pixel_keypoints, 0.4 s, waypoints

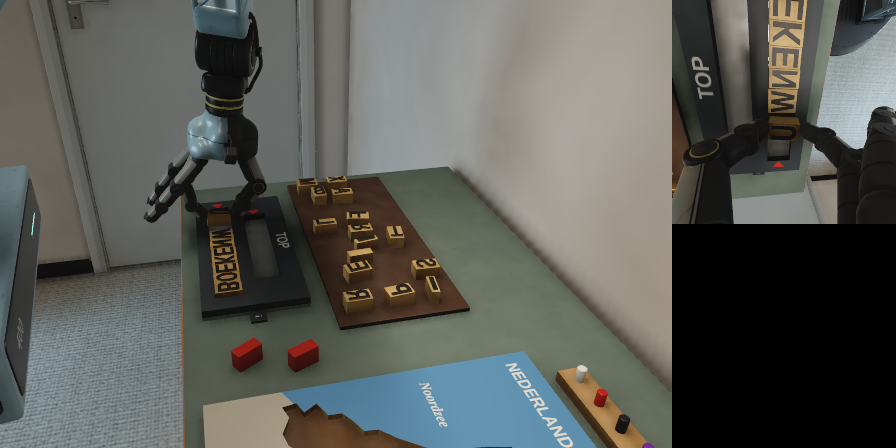R -203 -27 1010, -14 87 47, -96 0 -28, 36, tips 0 -31 176, 30 111 168, 0 29 177, -30 109 169. Camera 536, 1 -87 -50

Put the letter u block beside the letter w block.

R387381502395477500371477504t500503499i500502499m500495498r500500500
